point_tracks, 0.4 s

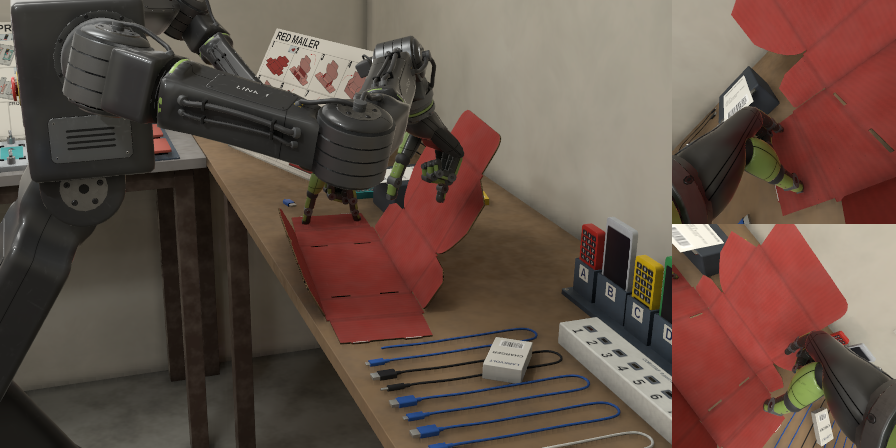R 126 -48 1559, -21 94 26, 82 3 58, 55, tips 16 -1 125, 15 95 125, 6 44 74, -10 40 66, -21 39 60. L -4 -15 1915, 2 94 35, -98 8 -16, 59, tips 12 6 125, 14 -92 127, 6 -45 63, -10 -43 56, -22 -42 51. Base. Camera 1471, -1 -94 -35
0: (435.5, 116.5, 1.528)
1: (397.8, 190.9, 1.538)
2: (435.3, 193.2, 1.581)
3: (0.016, -0.001, 0.125)
4: (0.015, 0.095, 0.125)
5: (0.006, 0.044, 0.074)
6: (-0.010, 0.040, 0.066)
7: (-0.021, 0.039, 0.060)
10: (331.6, 154.3, 1.874)
11: (312.3, 216.9, 1.909)
12: (353.3, 213.6, 1.922)
13: (0.012, 0.006, 0.125)
14: (0.014, -0.092, 0.127)
15: (0.006, -0.045, 0.063)
16: (-0.010, -0.043, 0.056)
17: (-0.022, -0.042, 0.051)
base: (0.000, 0.000, 0.000)

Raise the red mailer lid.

0: (409.3, 143.0, 1.562)
1: (382.5, 220.0, 1.565)
2: (411.0, 214.9, 1.622)
3: (0.015, -0.001, 0.124)
4: (0.015, 0.094, 0.126)
6: (-0.010, 0.040, 0.065)
10: (329.0, 161.7, 1.880)
11: (313.2, 223.5, 1.916)
12: (345.8, 221.2, 1.927)
13: (0.015, -0.006, 0.128)
14: (0.015, -0.086, 0.128)
15: (0.006, -0.045, 0.064)
16: (-0.010, -0.043, 0.057)
17: (-0.021, -0.042, 0.051)
